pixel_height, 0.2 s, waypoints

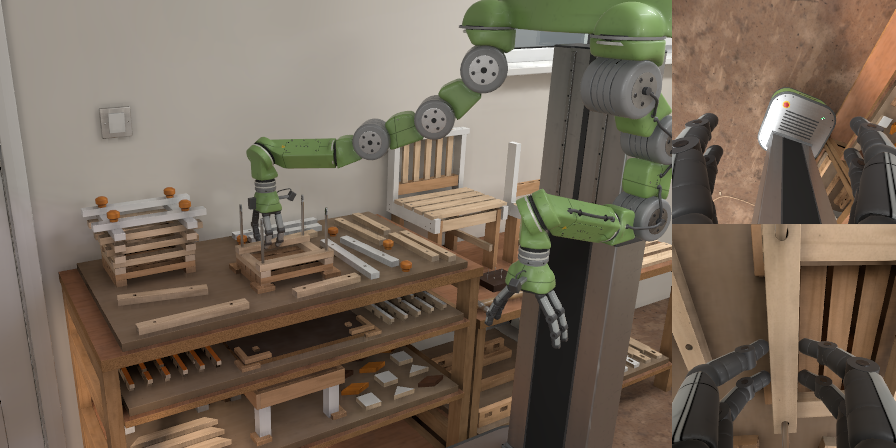R -188 676 1801, 3 100 -4, 51 -5 -86, 28, tips 19 -22 146, 18 22 146, -18 22 147, -18 -22 147. L 399 660 1257, 0 100 0, -77 0 64, 126, tips 18 74 147, 18 -74 147, -18 -74 147, -18 74 147. Base. Camera 770, 0 33 95, 100 -1 0

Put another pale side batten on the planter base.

R268240094500500500506t500497500i500503500m500503500r500496500 L525326110500500500500 B500500500
